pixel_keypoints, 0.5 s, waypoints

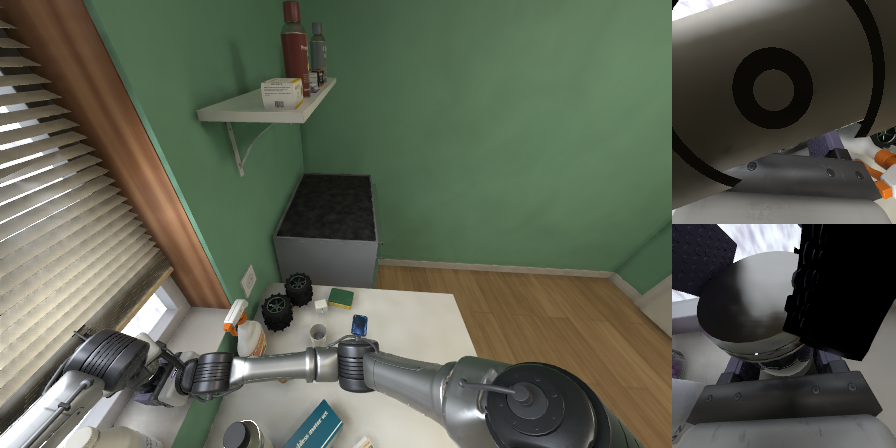R -429 375 534, -93 28 24, 3 -60 80, 60. L -432 307 486, -42 53 74, 55 -50 67, 61. Base. Camera 808, 0 -80 -60

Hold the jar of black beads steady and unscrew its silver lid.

R359725499310760508330709492 L304672571309685500290740494 B500500500
